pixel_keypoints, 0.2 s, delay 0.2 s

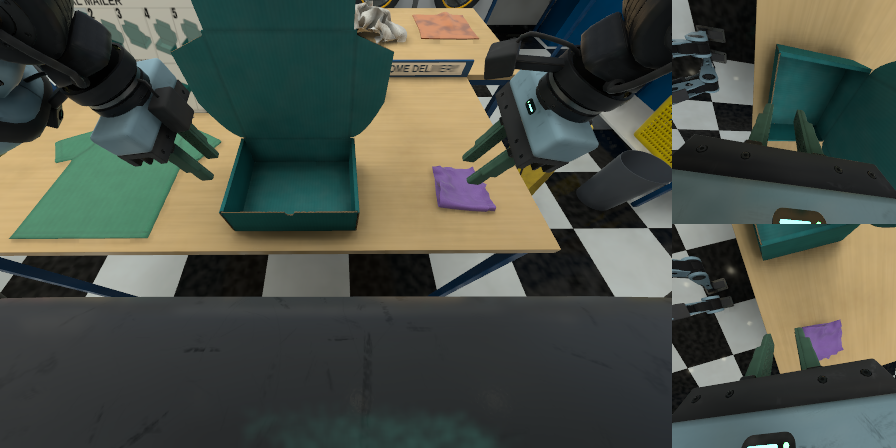R 214 -89 343, -18 33 93, 3 -94 34, 30. L -204 -96 350, 18 34 92, 2 -94 34, 30. Base. Head 0 60. Camera 486, 0 -50 -87

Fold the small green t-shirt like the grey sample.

R724314500 L290308500 B500569500
